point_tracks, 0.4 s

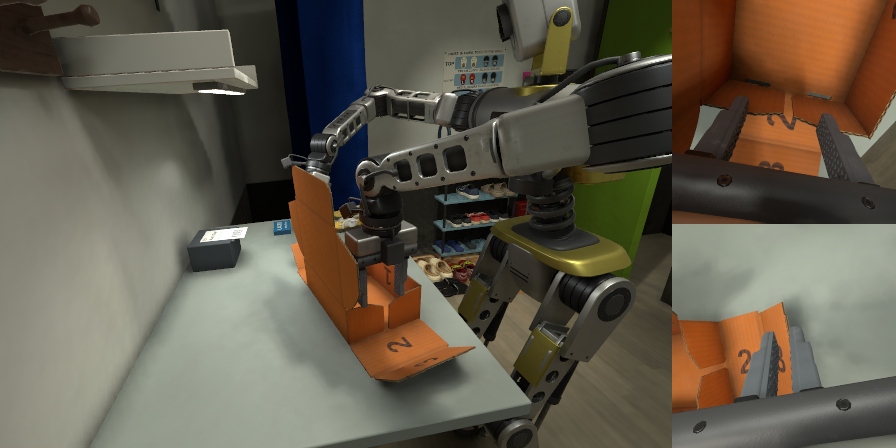R -87 -14 884, -27 96 -7, -38 -4 93, 12. L 79 120 577, 5 93 36, 92 -19 35, 63. Base. Camera 412, -7 -93 -36
0: (314.8, 175.1, 0.893)
1: (304.4, 218.0, 0.870)
2: (301.0, 217.7, 0.899)
10: (380.1, 228.4, 0.534)
11: (400.4, 286.0, 0.591)
12: (359.1, 298.4, 0.563)
base: (0.000, 0.000, 0.000)

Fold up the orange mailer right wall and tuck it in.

0: (315.9, 203.0, 0.918)
1: (305.9, 245.2, 0.895)
2: (303.0, 244.5, 0.920)
10: (380.9, 237.0, 0.538)
11: (402.2, 292.7, 0.597)
12: (360.7, 306.1, 0.568)
